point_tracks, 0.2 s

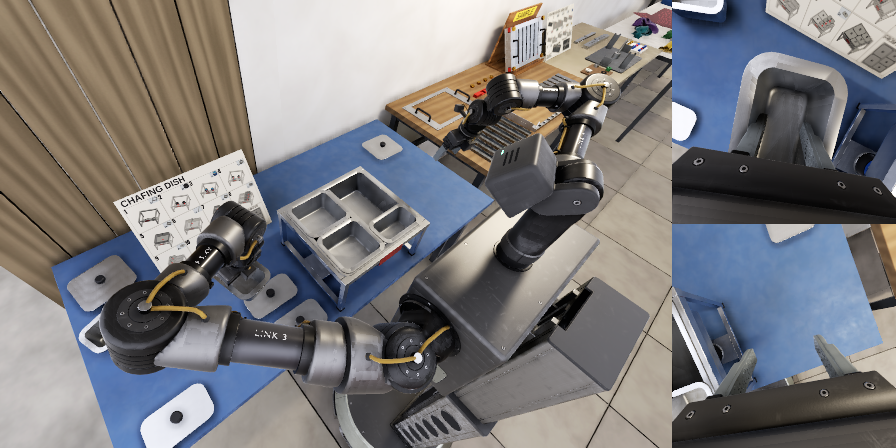R 391 -250 1110, -22 37 90, 86 -36 36, 80. L -270 135 850, -32 43 84, 58 -61 53, 46. Base. Camera 987, 7 -62 -78
0: (465.6, 130.8, 1.002)
1: (434.8, 156.4, 1.092)
2: (455.7, 148.6, 1.128)
10: (238.1, 257.9, 0.749)
11: (244.4, 264.5, 0.868)
12: (226.0, 281.5, 0.832)
base: (0.000, 0.000, 0.000)

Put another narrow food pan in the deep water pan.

0: (465.7, 130.8, 1.002)
1: (434.9, 156.4, 1.092)
2: (455.7, 148.6, 1.128)
10: (259.6, 241.6, 0.758)
11: (270.5, 248.9, 0.881)
12: (244.5, 264.1, 0.846)
